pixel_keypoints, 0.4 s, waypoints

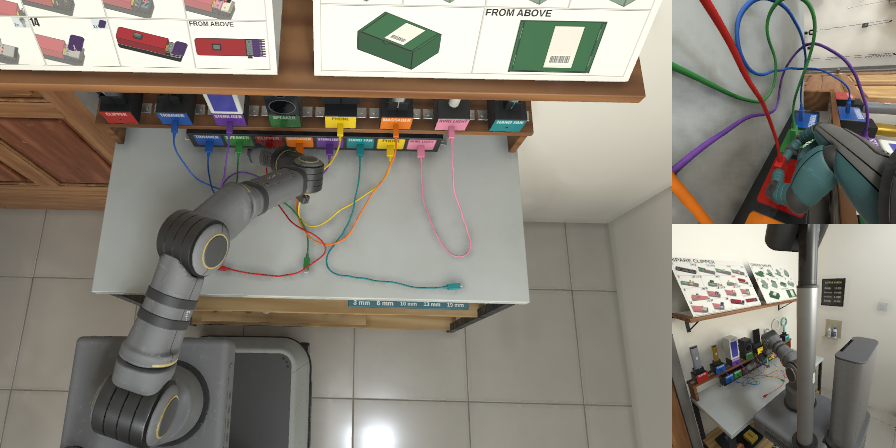R -156 -174 1219, 4 -42 91, -100 -9 0, 6, tips 15 26 90, 16 51 92, 6 38 53. Base. Camera 1145, 0 -29 -96

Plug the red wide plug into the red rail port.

R428409501437385501429385501t502523485i504478483m500500500 B500500500
